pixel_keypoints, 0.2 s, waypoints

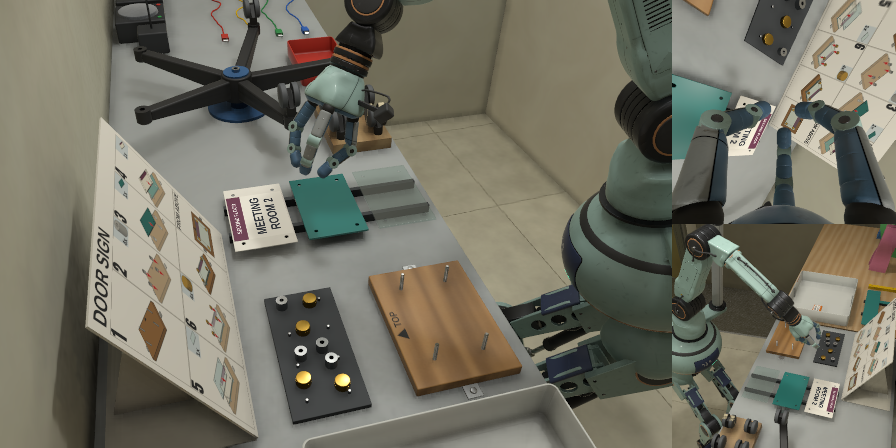R -41 -92 935, -38 90 21, -85 -26 -45, 30, tips 0 -25 147, 19 11 147, -19 11 147. Base. Camera 724, 1 -77 -64

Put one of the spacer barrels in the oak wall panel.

R483331485475447494452445489t500504500i499499500m501499500 B500500500
